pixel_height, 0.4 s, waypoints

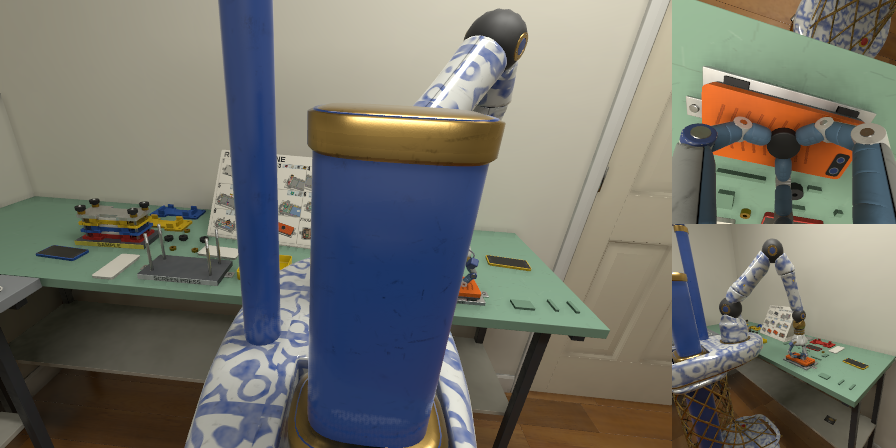R 313 480 742, 1 100 0, -94 0 33, 29, tips 0 -23 129, 19 11 129, -20 10 129. Base. Camera 504, 2 40 92, 100 -5 0

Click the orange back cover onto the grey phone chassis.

R444283023500500500485t500507499i490494497m510495498 B500500500
